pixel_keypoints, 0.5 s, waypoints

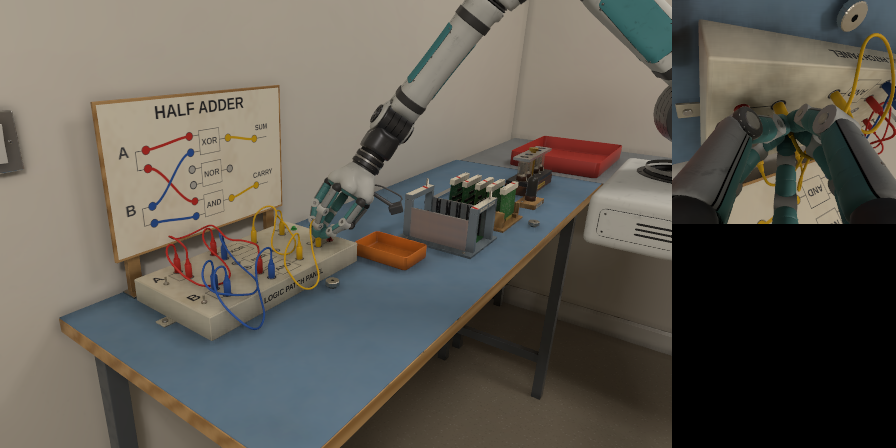R -25 15 1012, -54 84 9, -79 -46 -40, 7, tips 0 -2 143, 10 2 145, 8 13 149, -7 14 149, -10 2 144. Base. Camera 440, 1 -94 -35

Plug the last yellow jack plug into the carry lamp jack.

R519431498491511497483504500t500503498i484499491m496490495r502491496l515500491 B500500500
